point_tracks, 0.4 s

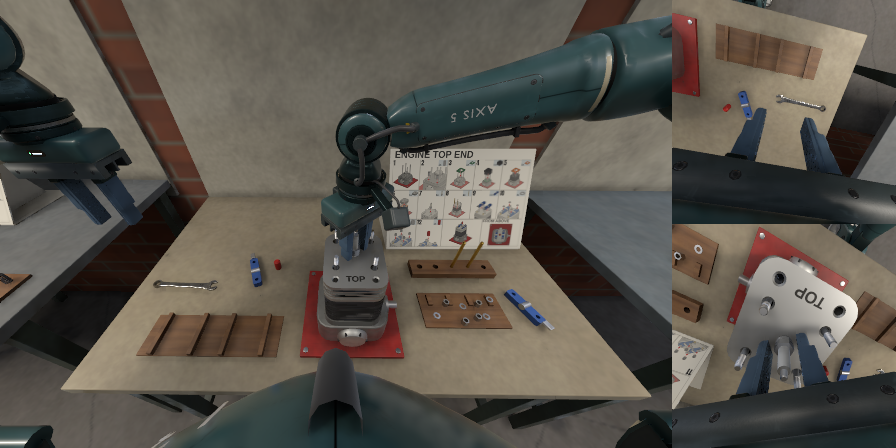R 34 43 409, 0 75 67, -77 42 -48, 29. L -333 -14 338, 1 76 65, -100 -1 3, 40. Base. Head 0 41. Camera 527, 0 -75 -66
0: (358.4, 191.3, 0.329)
1: (363.1, 240.4, 0.421)
2: (343.6, 253.0, 0.398)
10: (46.8, 132.5, 0.259)
11: (94.9, 213.7, 0.338)
12: (133.7, 214.1, 0.337)
base: (0.000, 0.000, 0.000)
head: (-0.001, 0.719)

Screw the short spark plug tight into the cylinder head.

0: (358.4, 191.3, 0.330)
1: (352.1, 236.9, 0.428)
2: (355.6, 256.7, 0.392)
10: (46.7, 132.3, 0.259)
11: (94.8, 213.5, 0.338)
12: (133.6, 214.0, 0.337)
